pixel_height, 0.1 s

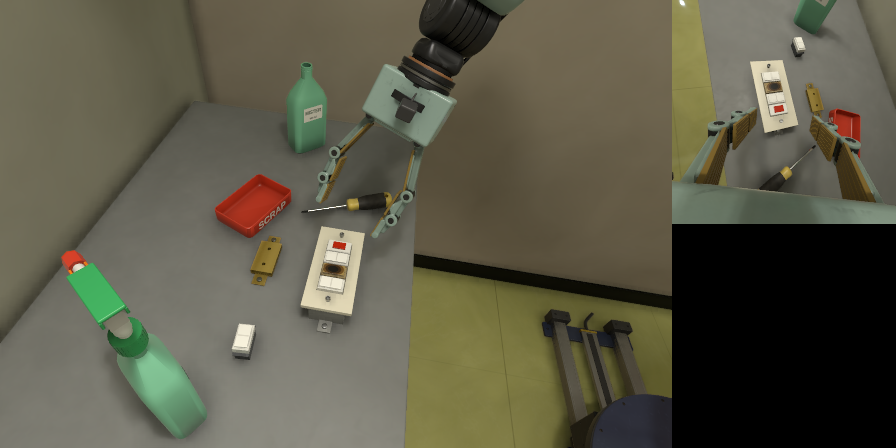R 56 504 501, -39 87 -29, -84 -21 50, 105. Base. Camera 631, 4 74 67, 100 -5 0

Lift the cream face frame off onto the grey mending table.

R348215126510492491500
